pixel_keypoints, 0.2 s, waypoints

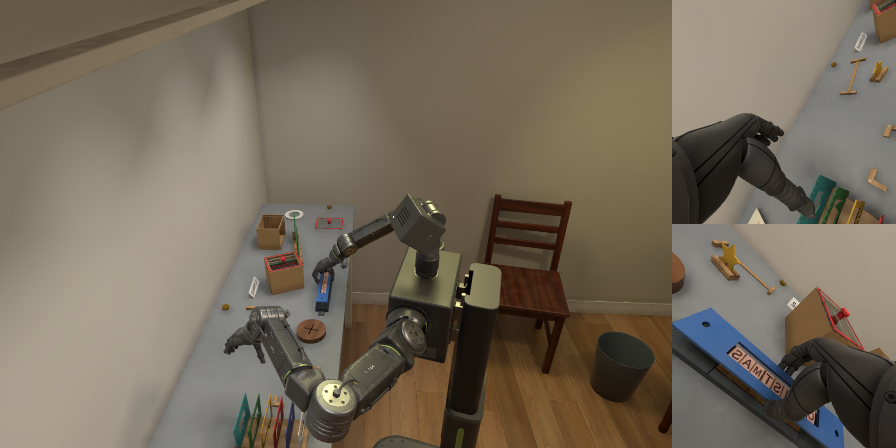R -48 236 1913, 3 86 51, -100 -2 9, 40, tips 13 12 105, 20 64 105, 5 65 105, -9 35 47, -18 35 43. L -242 359 1281, 2 86 50, 86 25 -45, 81, tips 13 10 103, 18 -89 104, 3 -90 105, -11 -90 102, -24 -88 86. Base. Camera 2079, -2 -86 -50

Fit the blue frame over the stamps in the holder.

R486551503493587503482586502t501510499i499494499m500496499r500500500l500500500 L407642500 B500500500
